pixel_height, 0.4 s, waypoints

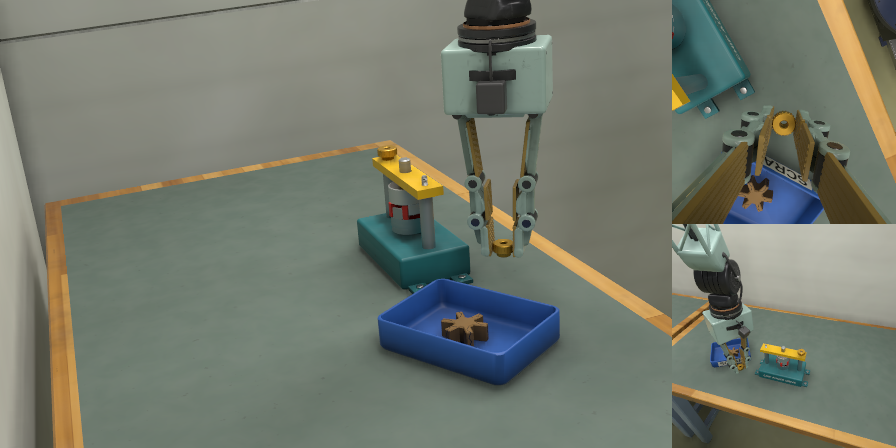R 168 432 1061, 0 100 -1, 95 0 -31, 26. Camera 510, -3 35 94, 100 10 0

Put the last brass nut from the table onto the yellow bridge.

R483193129501425500491
